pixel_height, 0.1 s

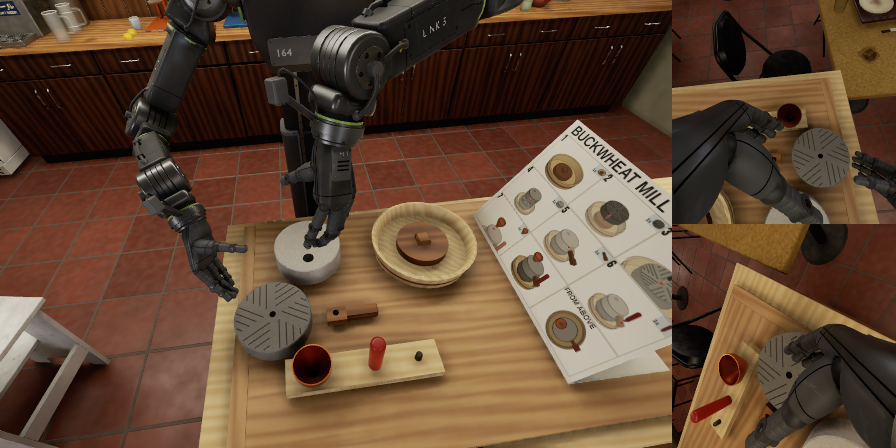R -189 472 332, 91 21 -37, -36 83 -42, 81, tips 13 -10 103, 18 89 104, 3 90 105, -11 90 102, -24 88 86. L -60 321 331, -58 79 21, -38 -48 79, 81, tips 13 10 103, 18 -89 104, 3 -90 105, -11 -90 102, -24 -88 86. Base. Camera 633, -2 73 69, 100 2 0

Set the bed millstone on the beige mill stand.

R234273158500500500500t500500500i500500500 L298238262520477530500 B500500500
